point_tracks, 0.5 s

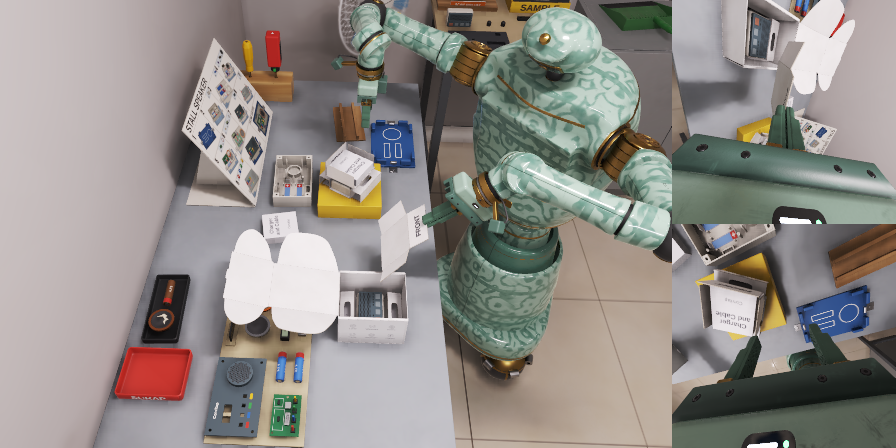R 81 -289 1477, -1 67 74, 13 -74 66, 68. L 195 -9 1172, -75 43 51, -67 -51 -54, 0. Base. Camera 1126, 1 -66 -75
0: (368.5, 73.5, 1.388)
1: (364.3, 123.4, 1.448)
2: (367.3, 103.1, 1.506)
10: (478.9, 192.9, 1.111)
11: (425.7, 216.4, 1.167)
12: (431.3, 221.4, 1.178)
base: (0.000, 0.000, 0.000)

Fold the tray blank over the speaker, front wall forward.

0: (368.3, 73.6, 1.388)
1: (364.2, 123.4, 1.448)
2: (367.2, 103.2, 1.506)
10: (478.8, 192.8, 1.111)
11: (425.6, 216.4, 1.167)
12: (431.1, 221.3, 1.177)
base: (0.054, 0.003, -0.001)
